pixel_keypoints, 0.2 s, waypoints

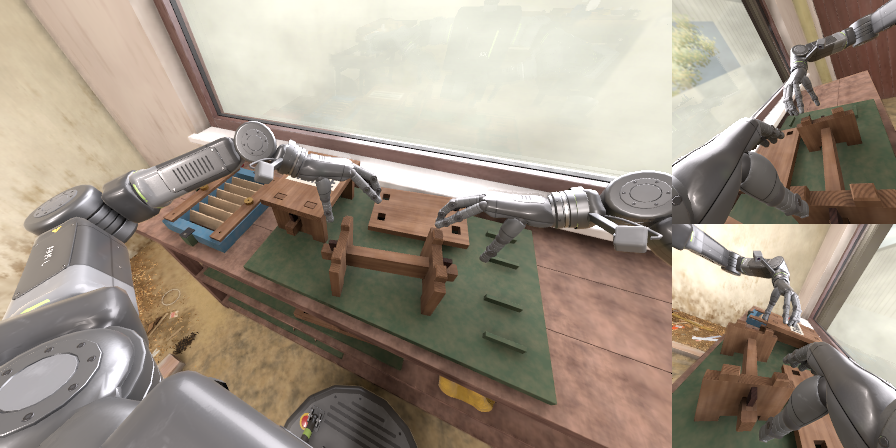R 255 29 449, -42 62 66, -75 -65 13, 94, tips 15 -8 124, 21 100 126, 4 102 125, -12 103 121, -28 100 105. L 35 -36 480, 42 72 54, -90 38 19, 95, tips 15 7 124, 21 -102 125, 4 -102 125, -12 -103 121, -28 -101 104. Base. Camera 526, -5 -68 -73

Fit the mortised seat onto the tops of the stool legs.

R684452529650547499604483531t500499500i500502500m500500500r500500500l500502500 L494394504494489482544448515t500501500i500500500m500500500r500499500l500499500 B500500500
